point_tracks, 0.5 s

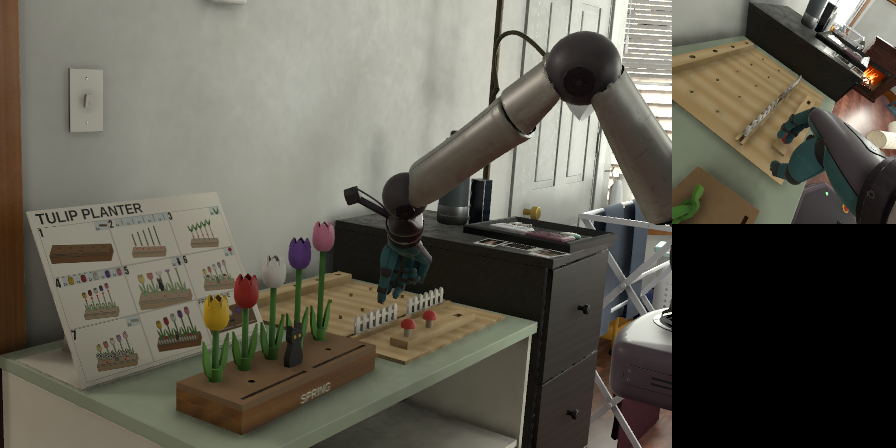R 94 125 1458, -26 93 27, 42 -14 90, 37, tips 15 21 124, 24 73 126, 6 72 125, -10 41 66, -22 39 60. Base. Camera 495, 5 -98 -17
0: (405.2, 230.7, 1.426)
1: (380.8, 294.7, 1.433)
2: (392.2, 288.1, 1.484)
3: (0.015, 0.021, 0.124)
4: (0.024, 0.073, 0.126)
5: (0.006, 0.072, 0.125)
6: (-0.010, 0.041, 0.066)
7: (-0.022, 0.039, 0.060)
base: (0.000, 0.000, 0.000)

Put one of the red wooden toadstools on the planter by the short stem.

0: (430.1, 247.0, 1.487)
1: (406.5, 308.6, 1.489)
2: (412.7, 301.4, 1.542)
4: (0.023, 0.073, 0.125)
